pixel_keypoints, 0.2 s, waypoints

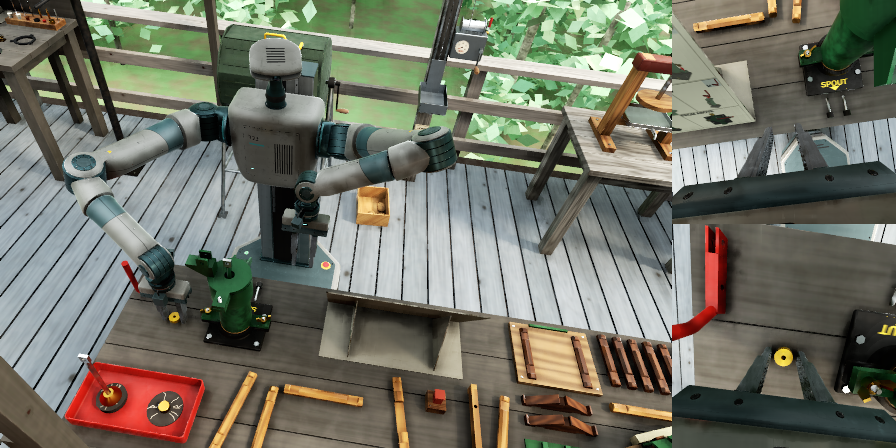R -483 278 1337, -8 69 72, 99 16 -5, 46. L -100 112 1339, -11 82 56, -99 -16 4, 40. Base. Camera 1206, 8 -69 -72

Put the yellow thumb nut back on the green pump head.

R331602500334636499344638501 L469506501456552500476556500
